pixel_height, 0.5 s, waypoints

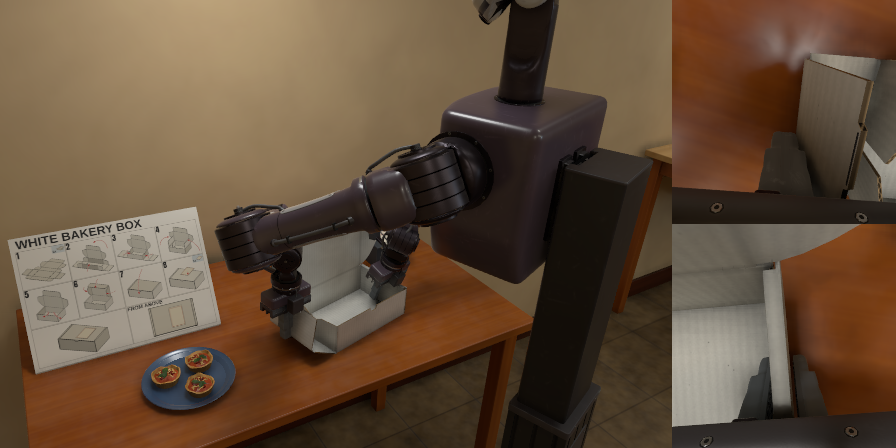R 129 856 1311, -24 93 27, 73 0 68, 15. L -100 820 1082, -3 100 -2, 73 4 68, 0. Base. Camera 876, 1 44 90, 100 -2 0

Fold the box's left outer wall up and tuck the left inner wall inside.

R376294012501501501500 L287325068508501491540 B500500500
